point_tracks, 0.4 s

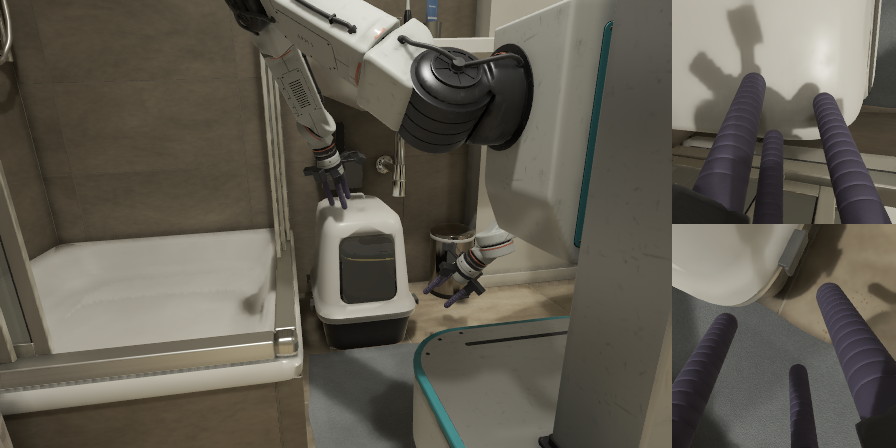R 306 208 1138, -46 66 60, 31 -52 80, 70. L 16 -68 1120, 28 78 56, 28 49 -82, 44. Camera 712, -4 -96 -28
0: (463.1, 268.8, 1.066)
1: (435.3, 302.3, 1.102)
2: (438.0, 282.4, 1.174)
10: (328.7, 165.1, 1.053)
11: (343.6, 205.0, 1.094)
12: (337.3, 195.5, 1.146)

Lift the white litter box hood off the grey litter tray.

0: (457.6, 278.5, 1.095)
1: (430.4, 310.6, 1.131)
2: (432.7, 290.3, 1.202)
10: (331.4, 163.9, 1.116)
11: (345.6, 201.5, 1.157)
12: (342.8, 191.4, 1.210)
